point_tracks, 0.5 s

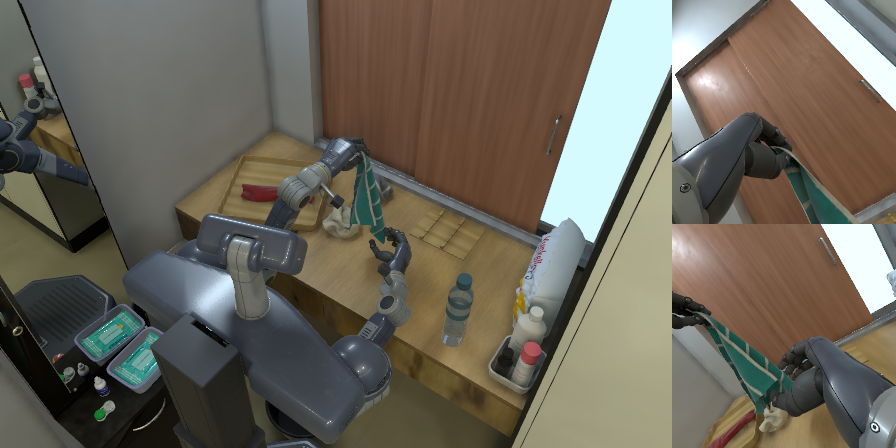R 122 38 1638, -52 -49 70, 80 -56 21, 34, tips 15 22 124, 21 71 125, 4 71 125, -13 72 122, -28 74 109. L 73 -181 1597, 59 -7 80, -36 87 34, 0, tips 15 -47 121, 20 -57 126, 3 -56 124, -13 -51 122, -27 -53 109. Base. Camera 2235, -1 -70 -72
0: (406.0, 260.0, 1.554)
1: (371.7, 242.4, 1.633)
2: (387.2, 231.3, 1.644)
3: (0.015, 0.022, 0.124)
4: (0.021, 0.071, 0.125)
5: (0.004, 0.071, 0.125)
6: (-0.013, 0.072, 0.122)
7: (-0.028, 0.074, 0.109)
10: (335.6, 154.0, 1.500)
11: (360.8, 158.4, 1.600)
12: (363.6, 151.6, 1.593)
13: (0.015, -0.047, 0.121)
14: (0.020, -0.057, 0.126)
15: (0.003, -0.056, 0.124)
16: (-0.013, -0.051, 0.122)
17: (-0.027, -0.053, 0.109)
base: (0.000, 0.000, 0.000)

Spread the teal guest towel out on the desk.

0: (403.6, 257.4, 1.564)
1: (368.6, 239.4, 1.638)
2: (384.1, 228.8, 1.652)
10: (328.8, 151.8, 1.506)
11: (355.7, 157.2, 1.603)
12: (358.6, 150.5, 1.596)
13: (0.018, -0.062, 0.114)
14: (0.020, -0.042, 0.120)
15: (0.004, -0.051, 0.122)
